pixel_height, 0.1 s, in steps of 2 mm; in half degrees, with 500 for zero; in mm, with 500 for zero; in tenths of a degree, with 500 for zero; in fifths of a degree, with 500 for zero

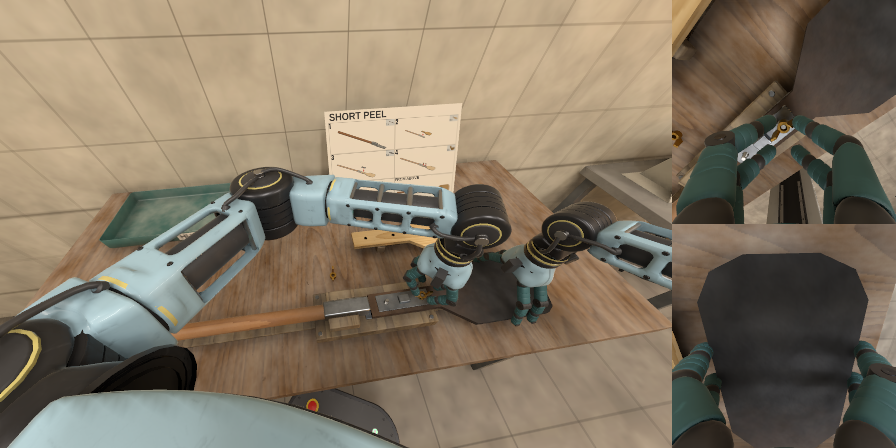R 388 496 236, 0 100 0, 14 0 -99, 112, tips 19 -77 124, 19 76 125, -19 76 125, -19 -77 125. L 191 445 208, 0 100 0, 83 0 -56, 16, tips 18 16 131, 19 -16 131, -19 -16 131, -19 16 131. Base. Head 17 49. Camera 1357, 0 75 66, 100 0 0

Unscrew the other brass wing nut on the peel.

R500286430500500500500t500514506i500475508m500473509r500529510 L426287456500580500501t500500500i500500500m500500500r500500500 B500500500
